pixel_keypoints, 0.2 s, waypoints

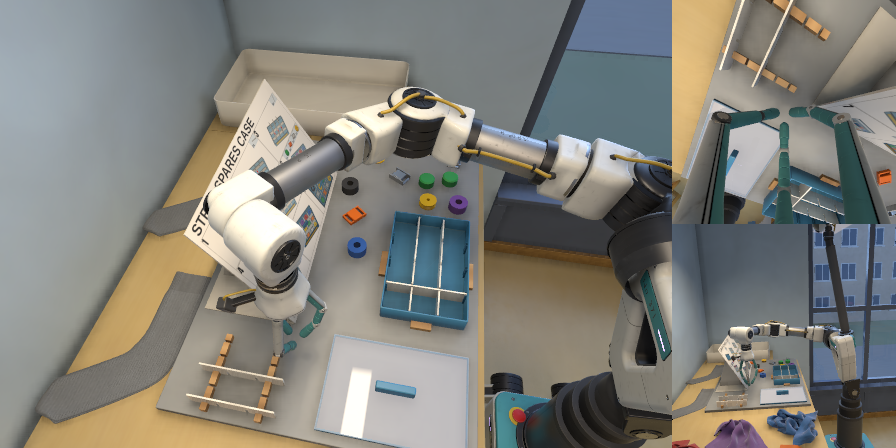R -73 198 772, 4 61 79, 21 -78 59, 17, tips 0 -14 199, 13 8 200, -13 8 200. Base. Camera 816, -3 -61 -79

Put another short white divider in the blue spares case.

R409645482418706482426672487t500500500i501500500m500500500
